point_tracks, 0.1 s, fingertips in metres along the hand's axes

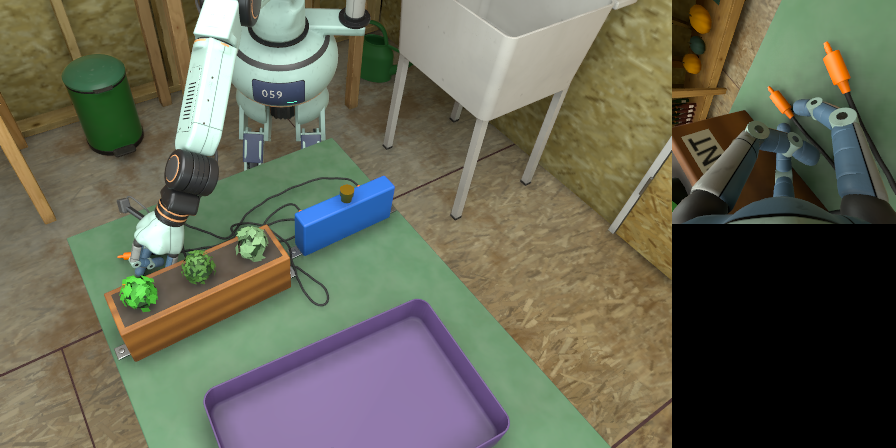R -384 103 1063, -51 77 39, 63 2 78, 31, tips 0 28 102, 19 10 146, -18 10 147. Base. Camera 1723, 4 -64 -77
0: (162.4, 228.6, 1.017)
1: (126.7, 276.3, 1.043)
2: (150.4, 274.9, 1.083)
3 thumb: (0.000, 0.028, 0.102)
4 index: (0.019, 0.010, 0.146)
5 middle: (-0.018, 0.010, 0.147)
base: (0.000, 0.000, 0.000)

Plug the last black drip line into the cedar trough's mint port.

0: (162.0, 231.5, 1.021)
1: (126.4, 279.0, 1.047)
2: (150.1, 277.5, 1.087)
5 middle: (-0.019, 0.011, 0.146)
